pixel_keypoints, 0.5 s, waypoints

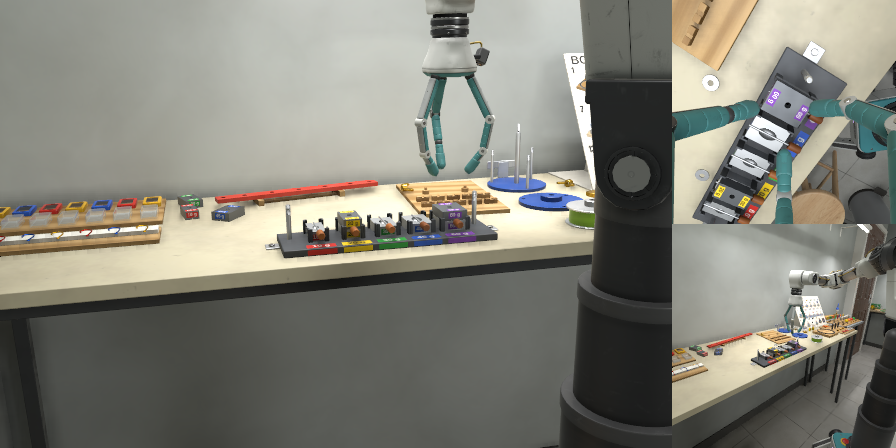R 183 -96 1171, 3 97 25, 19 24 -95, 52, tips 0 -33 200, 28 17 200, -28 16 200. Base. Camera 342, -3 -96 -27

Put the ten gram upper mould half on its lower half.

R611300501603407499617417503t500500500i500500500m500500500 B523461593
